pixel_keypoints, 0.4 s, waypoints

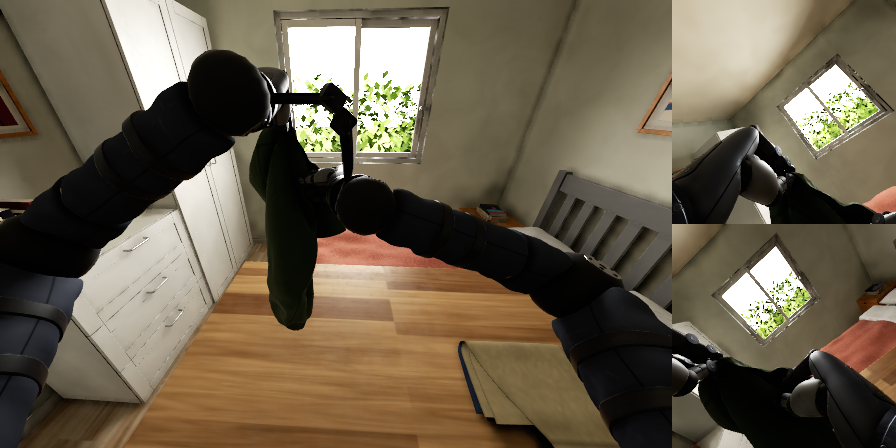R -61 -93 467, -80 -8 60, 58 -39 72, 0, tips 16 40 126, 21 52 126, 8 52 127, -12 47 121, -28 49 109. L -98 -197 431, -4 17 99, 3 99 -17, 0, tips 14 -36 122, 21 -46 124, 4 -47 126, -12 -47 122, -27 -48 110. Base. Head 3 29. Camera 666, 0 -88 -48

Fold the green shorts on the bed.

R519428501t505544475i497474487m496486492r500500500l500500500 L433267497t506468483i497520489m501511494l500500500 B500500500
